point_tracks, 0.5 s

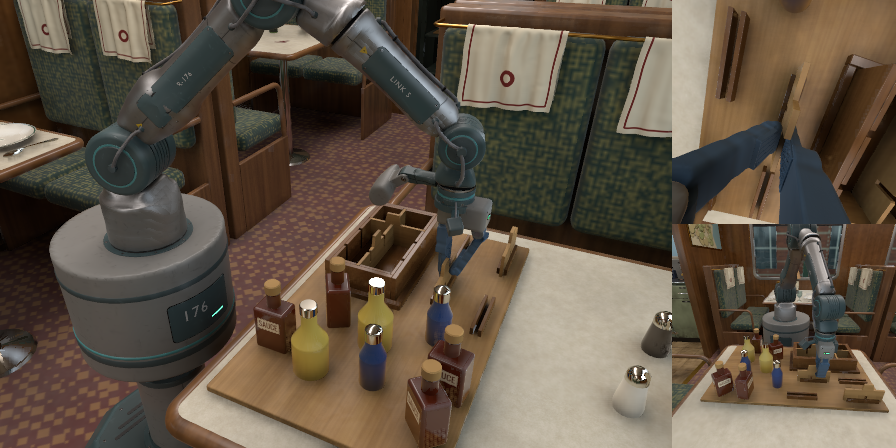R 205 82 1000, 1 87 50, -89 -22 40, 5. Base. Camera 619, -1 -87 -50
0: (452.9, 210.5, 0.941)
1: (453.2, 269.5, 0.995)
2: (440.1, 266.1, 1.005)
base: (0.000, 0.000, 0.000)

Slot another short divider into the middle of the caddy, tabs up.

0: (454.7, 193.5, 0.925)
1: (453.7, 254.1, 0.981)
2: (442.9, 251.4, 0.989)
